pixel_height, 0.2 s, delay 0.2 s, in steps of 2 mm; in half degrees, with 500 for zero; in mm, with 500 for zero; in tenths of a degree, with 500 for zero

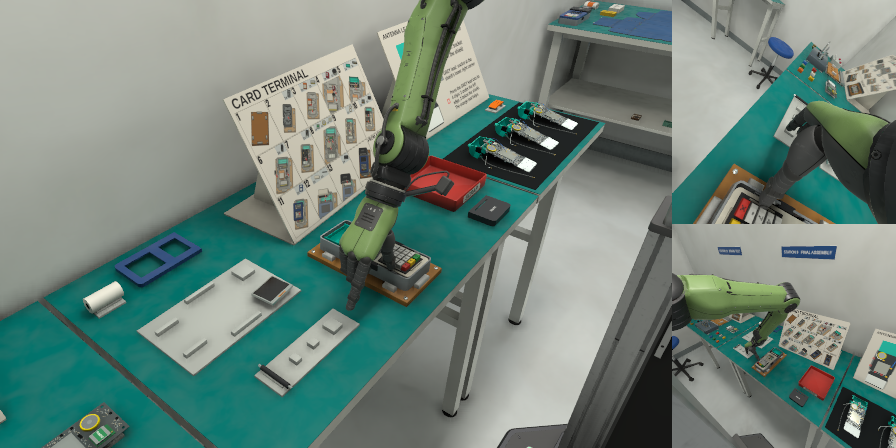R 58 573 655, 3 100 3, -60 4 -80, 72, tips 17 -14 122, 16 104 124, 6 44 74, -10 40 66. Base. Camera 1443, 0 57 82, 100 0 0

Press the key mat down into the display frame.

R368284435498502502509t500491496i500502499m500500500r500500500 B500500500
